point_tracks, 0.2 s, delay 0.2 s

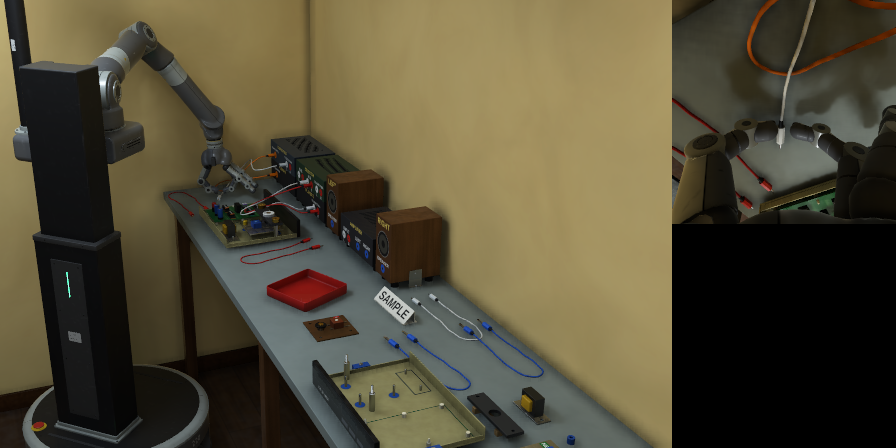R -426 -117 3196, 7 93 35, 100 -5 -8, 14, tips 0 -20 158, 30 124 157, 0 18 160, -30 124 157. Base. Camera 1860, 0 -93 -36
0: (216.0, 160.3, 3.154)
1: (215.4, 191.6, 3.198)
2: (224.6, 191.1, 3.195)
3: (0.000, -0.020, 0.158)
4: (0.030, 0.124, 0.157)
5: (0.000, 0.018, 0.160)
6: (-0.030, 0.124, 0.157)
base: (0.000, 0.000, 0.000)

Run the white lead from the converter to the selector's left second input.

0: (215.9, 163.8, 3.159)
1: (217.0, 195.0, 3.202)
2: (222.7, 194.7, 3.201)
3: (0.000, -0.014, 0.158)
4: (0.030, 0.125, 0.157)
5: (0.000, 0.010, 0.160)
6: (-0.030, 0.125, 0.156)
